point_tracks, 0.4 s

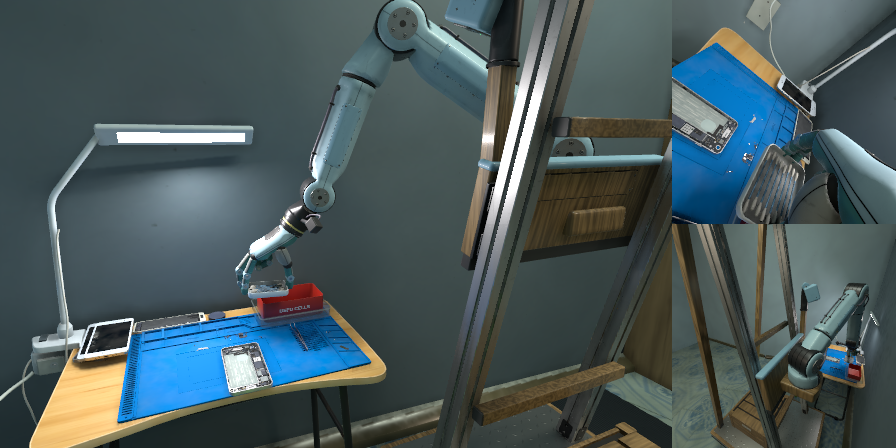R -155 139 912, -4 95 32, -96 5 -26, 84, tips 15 -1 124, 24 98 126, 6 98 125, -10 43 56, -22 42 51. Camera 451, 1 -97 -23
0: (266.1, 234.8, 0.874)
1: (289.5, 282.3, 0.926)
2: (243.6, 286.2, 0.899)
3: (0.015, -0.001, 0.124)
4: (0.024, 0.098, 0.126)
5: (0.006, 0.098, 0.125)
6: (-0.010, 0.043, 0.056)
7: (-0.022, 0.042, 0.051)

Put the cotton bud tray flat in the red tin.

0: (270.0, 233.9, 0.885)
1: (290.0, 281.1, 0.935)
2: (251.2, 284.5, 0.912)
3: (0.015, 0.012, 0.125)
4: (0.023, 0.092, 0.127)
5: (0.006, 0.091, 0.125)
6: (-0.011, 0.043, 0.055)
